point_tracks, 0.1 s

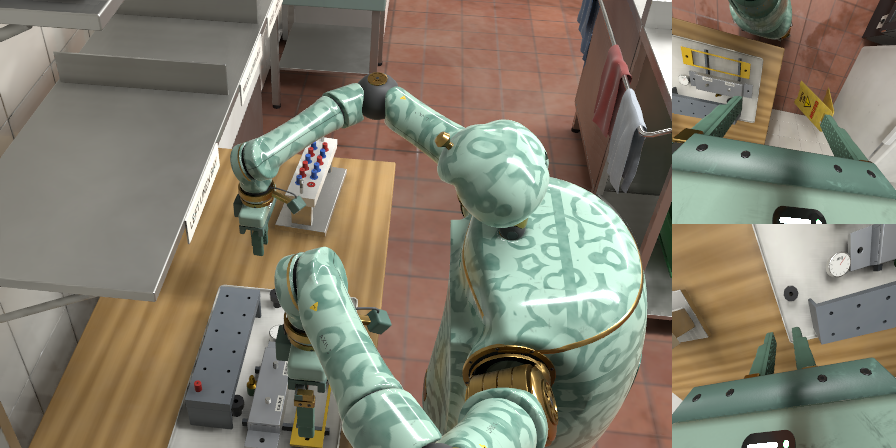R -152 41 1570, -1 75 66, -18 65 -74, 24. L -32 228 1059, -2 76 65, -11 65 -75, 110. Base. Camera 1221, 2 -75 -66
0: (256.4, 197.2, 1.491)
1: (262.2, 235.9, 1.586)
2: (256.8, 250.5, 1.554)
10: (311.1, 331.9, 0.980)
11: (304.8, 431.4, 1.010)
12: (317.5, 353.5, 1.108)
base: (0.000, 0.000, 0.000)

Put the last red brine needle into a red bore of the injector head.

0: (246.8, 216.7, 1.454)
1: (253.1, 255.2, 1.550)
2: (247.8, 270.5, 1.518)
10: (311.0, 332.0, 0.980)
11: (304.8, 431.4, 1.010)
12: (317.4, 353.4, 1.107)
